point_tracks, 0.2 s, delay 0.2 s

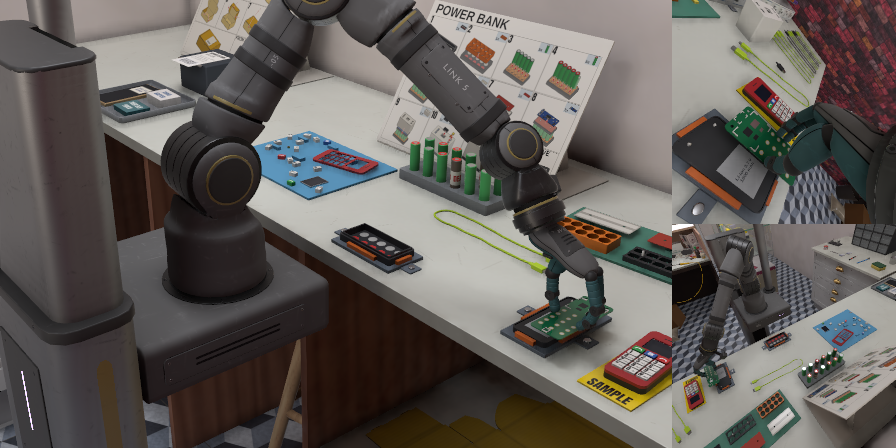R 295 110 1125, 0 90 43, 64 33 -69, 33, tips 12 16 104, 18 60 106, 3 63 105. Base. Camera 640, 0 -90 -44
0: (580.8, 224.8, 1.073)
1: (552.8, 302.4, 1.144)
2: (587.3, 319.2, 1.107)
3: (0.012, 0.016, 0.104)
4: (0.018, 0.060, 0.106)
5: (0.003, 0.063, 0.105)
base: (0.000, 0.000, 0.000)

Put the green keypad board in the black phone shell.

0: (567.4, 222.4, 1.104)
1: (545.6, 300.4, 1.169)
2: (569.3, 312.1, 1.143)
3: (0.014, 0.027, 0.102)
4: (0.017, 0.054, 0.104)
5: (0.003, 0.059, 0.105)
